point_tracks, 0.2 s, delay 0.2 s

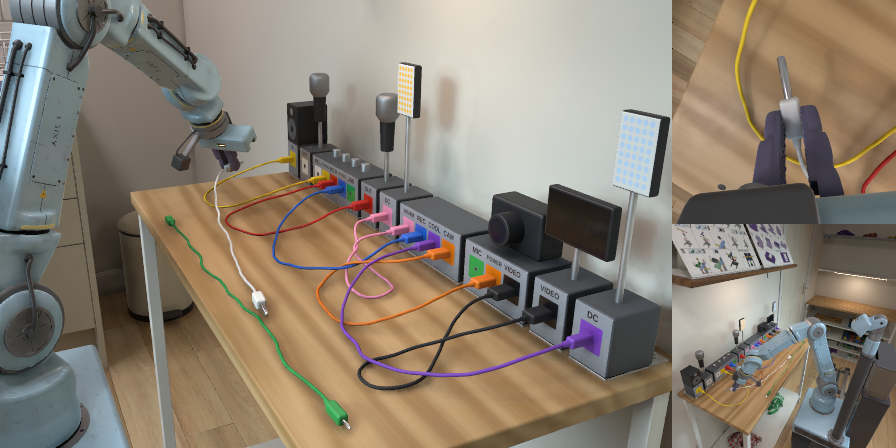R -211 -118 1337, 20 65 73, 92 13 -37, 13. Base. Camera 1211, -1 -94 -34
0: (204.6, 114.0, 1.249)
1: (218.5, 161.0, 1.343)
2: (233.0, 162.6, 1.331)
base: (0.000, 0.000, 0.000)

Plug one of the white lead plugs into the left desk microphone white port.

0: (224.0, 109.8, 1.295)
1: (250.5, 157.4, 1.375)
2: (256.3, 159.3, 1.360)
